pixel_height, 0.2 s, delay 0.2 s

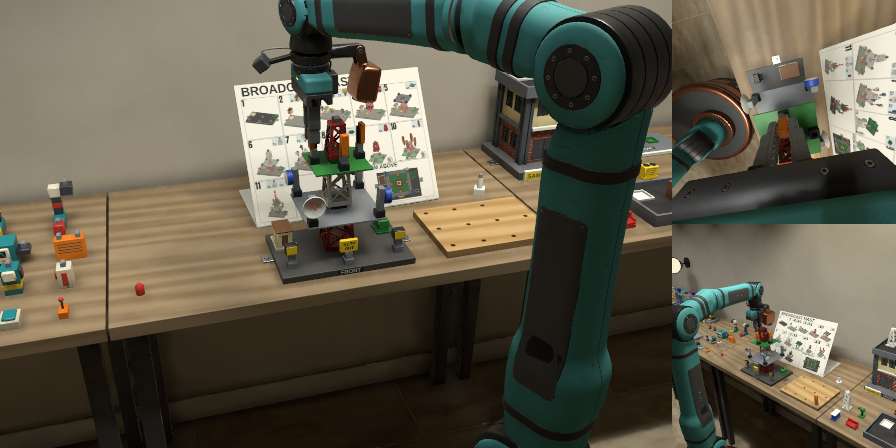R -45 459 1177, 0 100 1, -28 -1 96, 15. Camera 707, 0 48 88, 100 0 0

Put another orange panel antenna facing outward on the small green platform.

R311134247500500500513
